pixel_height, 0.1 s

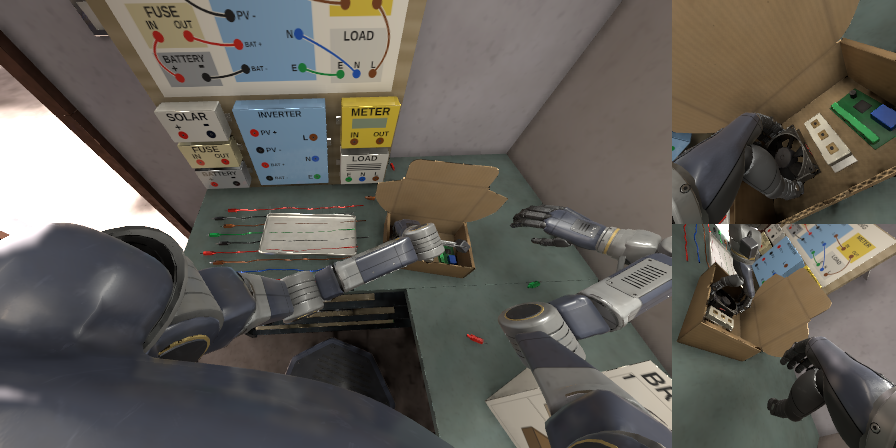R 516 515 325, -8 87 48, -75 -37 55, 56, tips 15 12 124, 21 82 125, 4 82 126, -12 83 121, -27 85 109. L 227 634 354, 0 100 0, -17 0 -98, 75, tips 15 -2 124, 21 -92 125, 4 -92 125, -13 -93 121, -27 -89 109. Base. Head 20 55. Camera 665, 0 83 57, 100 0 0

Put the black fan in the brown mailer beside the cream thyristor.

R526231150500500500501t500500500i500500500m500500500r500500500l499501500 L405244026500500500486t500499500i500500500l500499500 B500500500
